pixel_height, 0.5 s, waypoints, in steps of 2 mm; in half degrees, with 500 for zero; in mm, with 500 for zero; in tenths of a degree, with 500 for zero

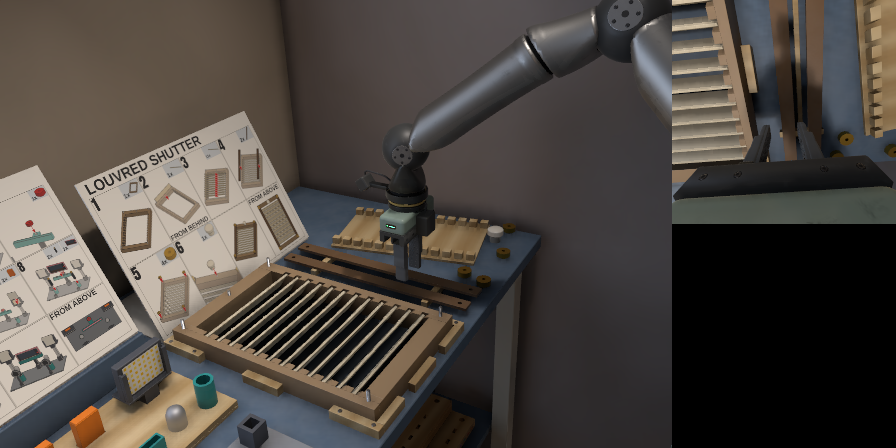R 82 590 987, -1 100 0, 55 0 83, 38. Base. Camera 1459, -3 45 89, 100 8 0

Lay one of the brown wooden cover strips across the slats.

R412274425499500499500
